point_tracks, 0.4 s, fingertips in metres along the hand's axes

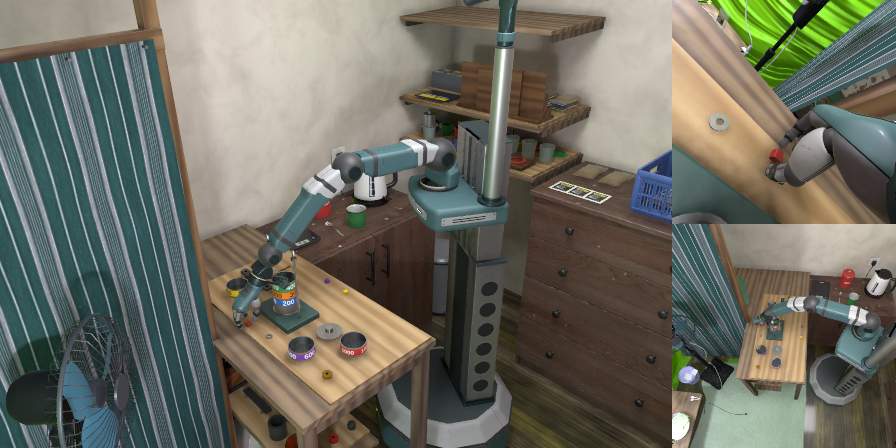R -279 310 1787, 1 80 60, -77 38 -50, 19, tips 15 23 124, 15 71 126, 6 44 74. Base. Camera 1116, -5 -88 -46
0: (243.1, 293.1, 1.716)
1: (252.4, 317.8, 1.797)
2: (241.8, 323.6, 1.777)
3 thumb: (0.015, 0.023, 0.124)
4 index: (0.015, 0.071, 0.126)
5 middle: (0.006, 0.044, 0.074)
base: (0.000, 0.000, 0.000)

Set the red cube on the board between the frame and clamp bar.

0: (243.1, 293.1, 1.716)
1: (250.9, 318.7, 1.794)
2: (243.2, 322.8, 1.780)
3 thumb: (0.015, 0.031, 0.124)
4 index: (0.015, 0.062, 0.126)
